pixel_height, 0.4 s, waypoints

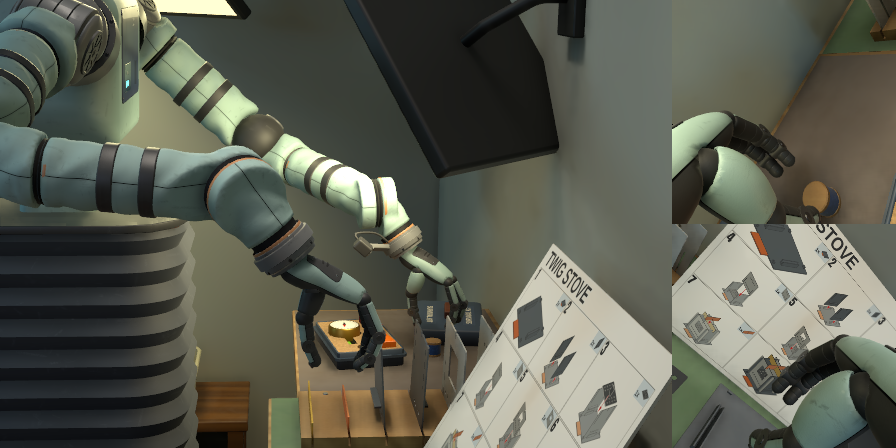R 4 381 1094, 0 100 0, 100 0 -3, 33, tips 12 17 104, 18 62 105, 3 62 105. L 152 512 1643, 0 100 0, -96 0 29, 37, tips 13 -16 104, 18 -65 105, 3 -66 105. Camera 568, 0 21 98, 100 -1 0

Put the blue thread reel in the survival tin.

R336356188500500500501t500500500i500500500m500500500 L432339025500500500499t500501500i500501500m500502500
